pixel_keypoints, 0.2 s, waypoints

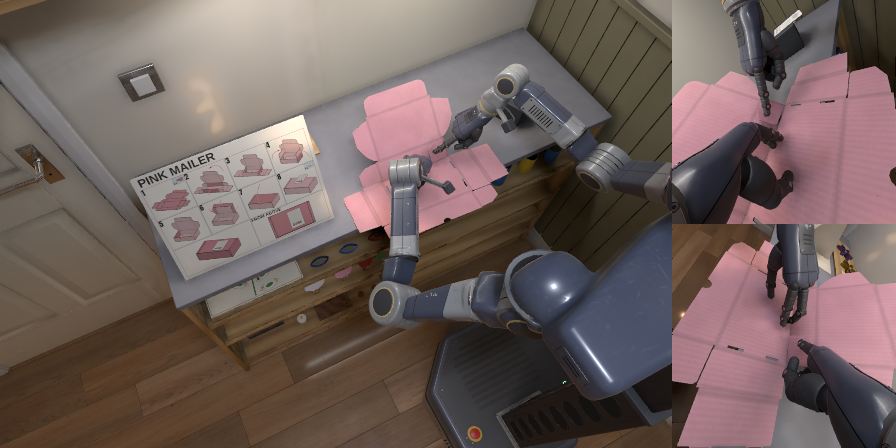R 378 -218 1328, 31 44 85, -95 19 24, 0, tips 28 83 88, 20 142 98, 6 40 64, -9 38 58, -21 38 54. L 228 -107 1302, 4 46 89, -42 81 -41, 52, tips 15 -37 119, 21 -106 124, 2 -103 125, -9 -37 58, -21 -38 54. Base. Camera 1961, -4 -47 -88

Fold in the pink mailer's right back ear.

R632339489638378490630381490t500500500i513504494m500500500r500500500l500500501 L586405506575460502585428507t500500500i500500500m499499501r500500500l501500500 B500500500
